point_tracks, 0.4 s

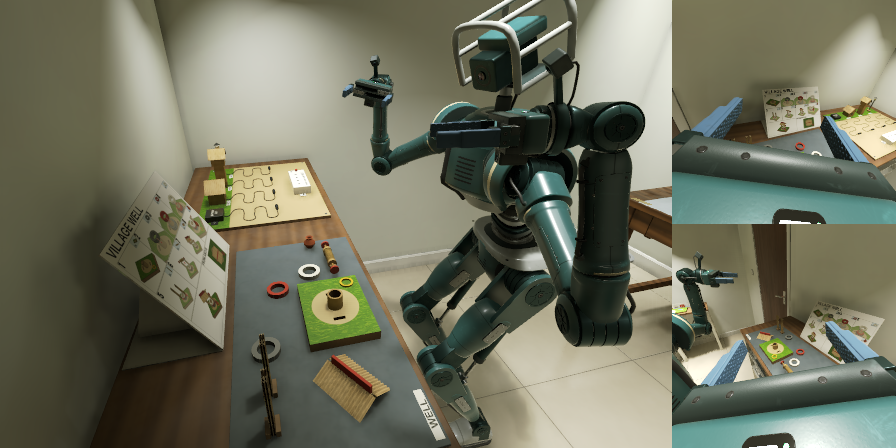R 84 -370 1020, -33 51 -79, -93 -31 19, 110. L 151 -128 496, -98 0 19, 18 -35 92, 110. Base. Camera 1409, -2 -88 -48
0: (373.4, 88.6, 1.114)
1: (384.8, 102.5, 1.007)
2: (342.9, 91.7, 1.032)
10: (532.1, 129.1, 0.473)
11: (436.7, 128.6, 0.556)
12: (445.6, 139.1, 0.437)
base: (0.000, 0.000, 0.000)

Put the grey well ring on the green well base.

0: (373.4, 88.6, 1.115)
1: (384.7, 102.5, 1.007)
2: (342.8, 91.8, 1.032)
10: (512.4, 138.0, 0.494)
11: (423.6, 139.9, 0.561)
12: (428.1, 150.0, 0.474)
